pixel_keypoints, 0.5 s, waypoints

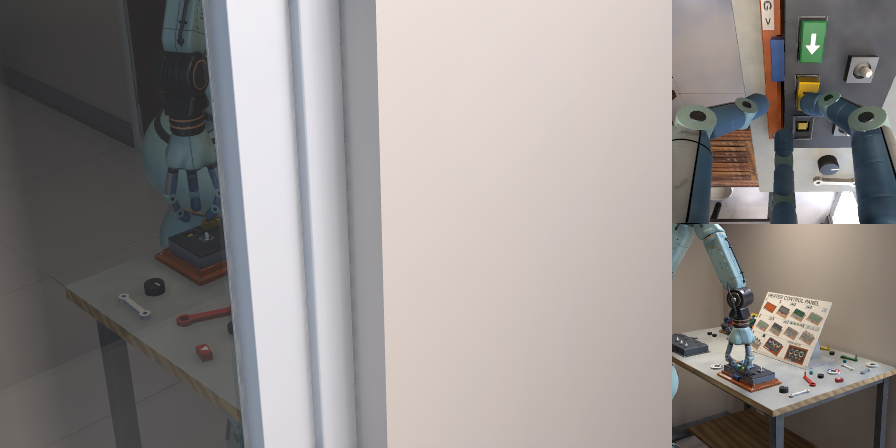R -244 -25 1964, 5 90 44, 19 42 -89, 31, tips 0 -23 147, 21 12 147, -21 12 147. Base. Camera 905, -4 -90 -44

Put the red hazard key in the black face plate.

R354375498359460499362479497t500498500i502501499m499501500 B500501500
